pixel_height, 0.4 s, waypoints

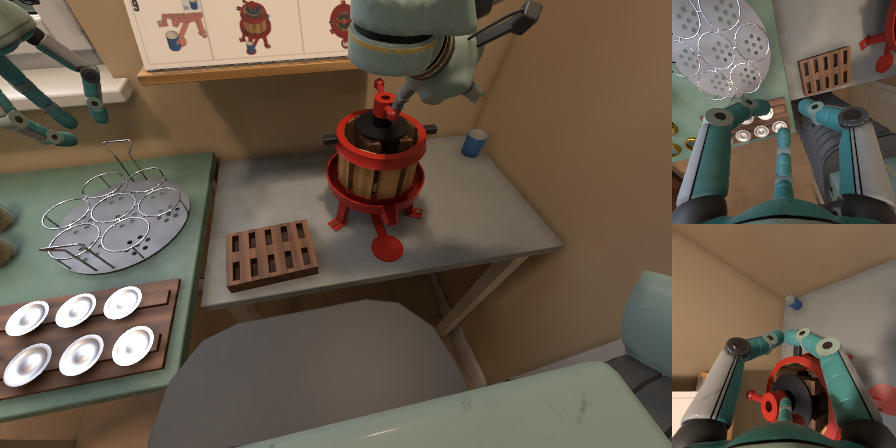R 199 190 438, 62 48 62, -20 86 -47, 68, tips 0 -8 147, 8 4 147, -93 57 129. L -342 193 325, 14 99 9, 86 -16 49, 37, tips 0 27 146, 22 -13 146, -23 -13 146. Base. Head -11 51. Camera 522, 0 78 63, 100 0 0

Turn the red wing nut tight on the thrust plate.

R426074330499500500499t500500500i500500500m495496498 L074122329t500500501i500500500m500500500 B500500500
